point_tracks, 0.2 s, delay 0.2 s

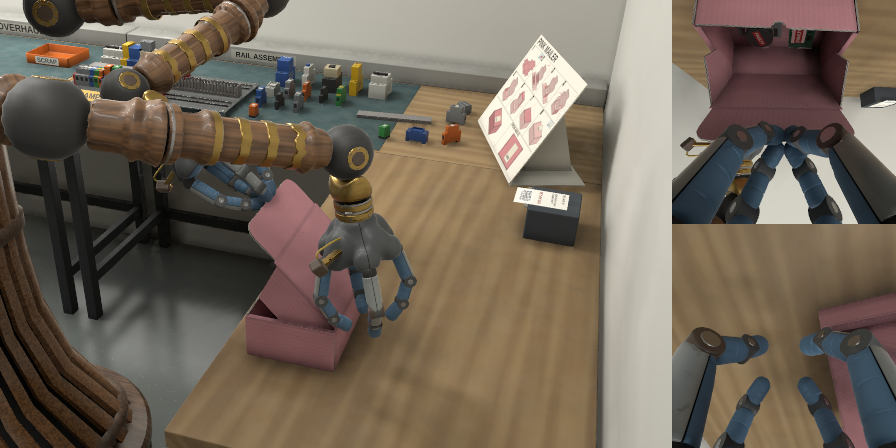R 53 148 1275, 13 90 41, -20 -38 90, 55, tips 0 -37 179, 37 0 179, 0 37 179, -37 0 179. L -127 -50 1341, 79 60 12, -24 13 96, 5, tips 0 13 179, 13 0 179, 0 -12 179, -13 0 179. Base. Camera 1707, 2 -87 -49
0: (358.5, 248.7, 1.225)
1: (373.0, 325.9, 1.241)
2: (362.0, 303.2, 1.309)
3: (0.000, -0.037, 0.179)
4: (0.037, 0.000, 0.179)
5: (0.000, 0.037, 0.179)
6: (-0.037, 0.000, 0.179)
10: (203.4, 150.9, 1.327)
11: (259.5, 194.8, 1.353)
12: (261.6, 192.4, 1.329)
13: (0.000, 0.013, 0.179)
14: (0.013, 0.000, 0.179)
15: (0.000, -0.012, 0.179)
16: (-0.013, 0.000, 0.179)
base: (0.000, 0.000, 0.000)

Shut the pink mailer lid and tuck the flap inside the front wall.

0: (369.5, 231.5, 1.297)
1: (389.6, 302.0, 1.319)
2: (367.0, 284.3, 1.380)
4: (0.038, 0.000, 0.179)
5: (0.000, 0.038, 0.179)
6: (-0.038, 0.000, 0.179)
10: (203.7, 151.1, 1.328)
11: (259.8, 194.9, 1.353)
12: (261.8, 192.7, 1.331)
13: (0.000, 0.011, 0.179)
14: (0.011, 0.000, 0.179)
15: (0.000, -0.011, 0.178)
16: (-0.011, 0.000, 0.178)
